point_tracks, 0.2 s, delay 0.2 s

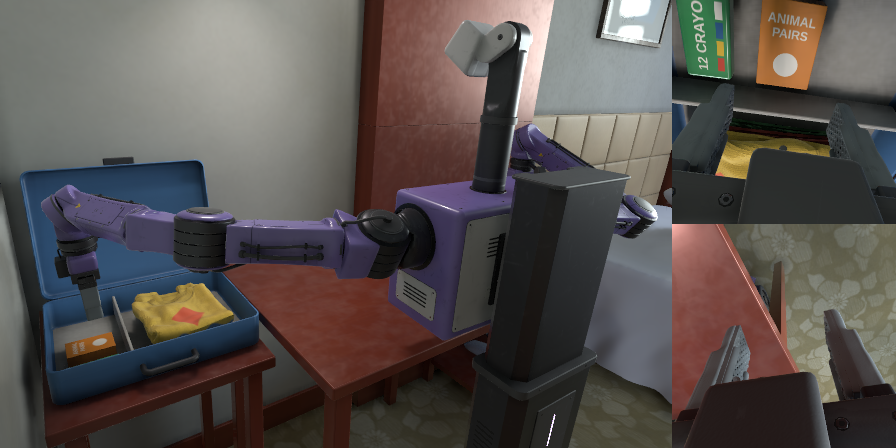R 546 -48 1319, -4 95 32, 93 -8 36, 60. L -507 167 899, 1 94 35, -53 -30 80, 74. Base. Camera 587, 4 -95 -32
0: (520.2, 168.7, 1.281)
1: (502.9, 208.3, 1.305)
2: (523.4, 206.4, 1.334)
10: (79.3, 250.5, 0.857)
11: (90.2, 293.3, 0.937)
12: (93.7, 313.4, 0.862)
base: (0.000, 0.000, 0.000)

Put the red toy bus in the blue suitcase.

0: (520.2, 168.7, 1.281)
1: (502.9, 208.2, 1.305)
2: (523.5, 206.4, 1.334)
10: (109.7, 216.4, 0.867)
11: (117.6, 262.2, 0.945)
12: (117.0, 280.2, 0.864)
